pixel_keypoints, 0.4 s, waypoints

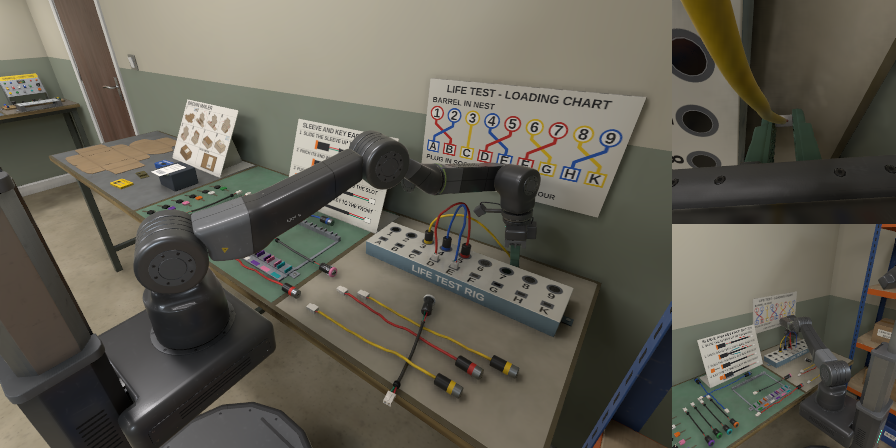R 474 98 938, 18 89 43, 42 -46 78, 16. Base. Camera 605, -2 -86 -51

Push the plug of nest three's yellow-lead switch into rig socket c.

R678445407671516419676512402 B500500500
